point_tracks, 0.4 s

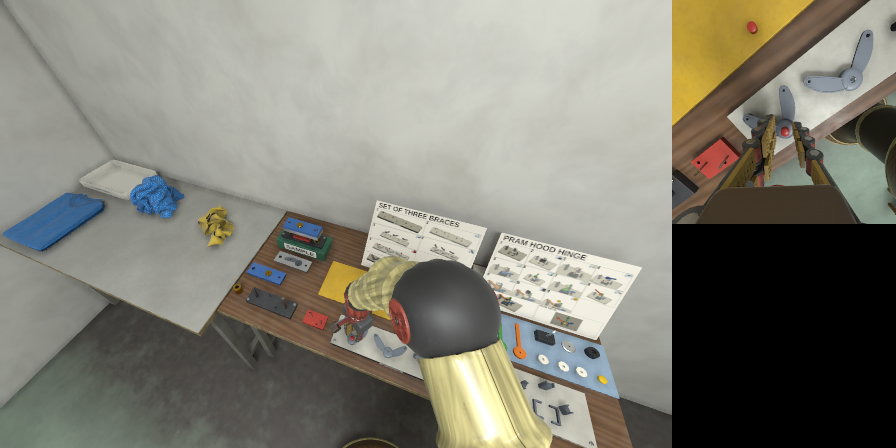R 64 377 889, 0 68 74, 56 61 -56, 25. Base. Camera 975, 0 -68 -73
0: (355.7, 318.3, 0.800)
1: (349.8, 326.9, 0.901)
2: (357.7, 338.0, 0.876)
base: (0.000, 0.000, 0.000)

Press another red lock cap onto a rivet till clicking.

0: (372.1, 297.5, 0.844)
1: (365.2, 307.7, 0.945)
2: (372.1, 318.4, 0.918)
